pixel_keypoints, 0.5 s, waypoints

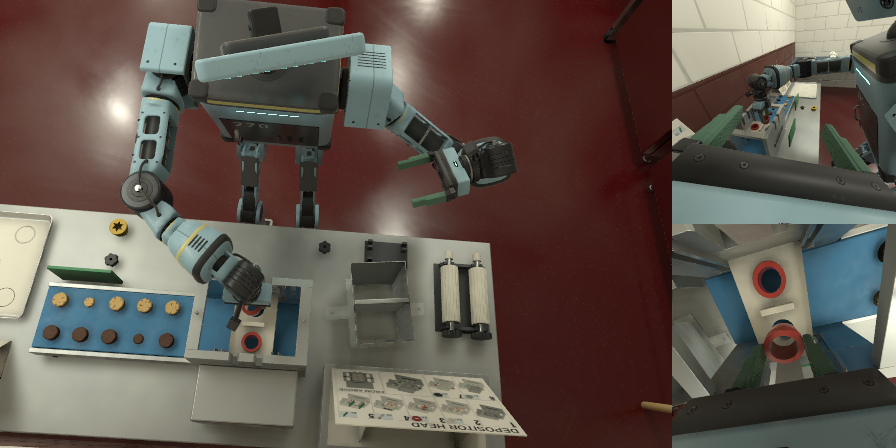R -219 206 1292, -7 39 92, -100 -8 -4, 52. L 168 -93 1135, -97 25 1, -18 -75 63, 110. Base. Camera 1506, 7 -40 -91

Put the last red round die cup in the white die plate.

R414608527430621528406618528 L623418500 B500500500
